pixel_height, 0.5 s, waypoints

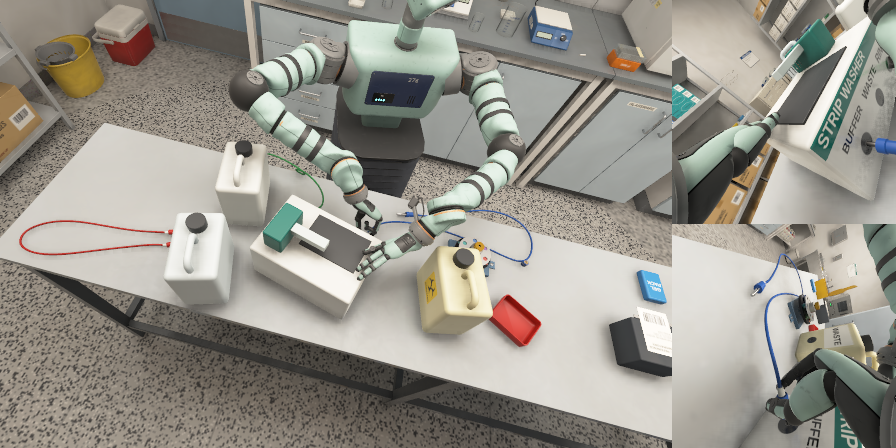R 166 803 471, -12 91 -41, 96 0 -27, 5, tips 14 27 104, 13 54 105, 5 36 59. L 196 751 356, -18 98 -12, 80 22 56, 23, tips 47 -87 62, 24 -118 84, 5 -127 87. Base. Camera 853, 9 85 52, 99 -11 0

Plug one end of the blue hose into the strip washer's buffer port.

R364232054500513500506t499495500i498503500m500500503 L381265093503500496485t499500500i500509508m496511510 B500500500
